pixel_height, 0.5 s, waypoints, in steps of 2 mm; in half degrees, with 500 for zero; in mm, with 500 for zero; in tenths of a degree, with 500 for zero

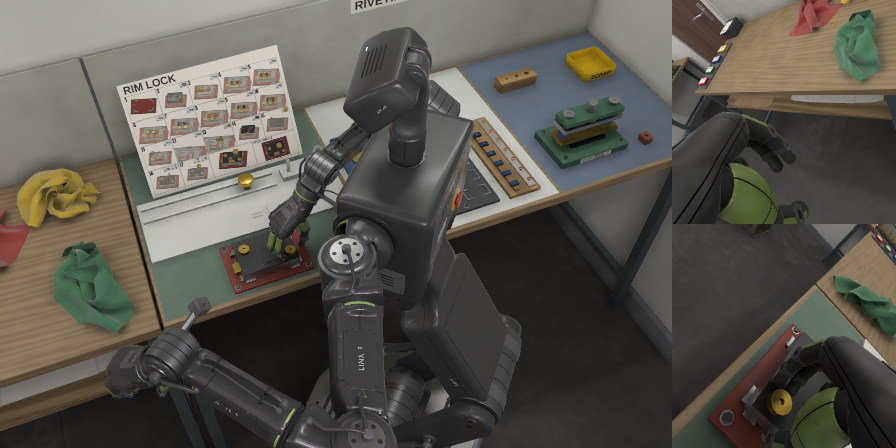R -133 1296 1028, 1 100 1, -83 2 -55, 36, tips 15 22 124, 24 74 125, 6 71 125, -10 41 62, -22 40 56. L -342 1068 556, 0 100 1, 92 0 -39, 36, tips 15 -21 125, 24 -72 126, 6 -72 126, -10 -40 66, -22 -39 60. Base. Camera 2169, -2 76 65, 100 2 0

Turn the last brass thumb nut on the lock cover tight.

R290246437499382499497t500501501i500497500m500500500r500500504l500500503 L146384550500500500501i500500500m500500500r500500500l500500500 B500500500
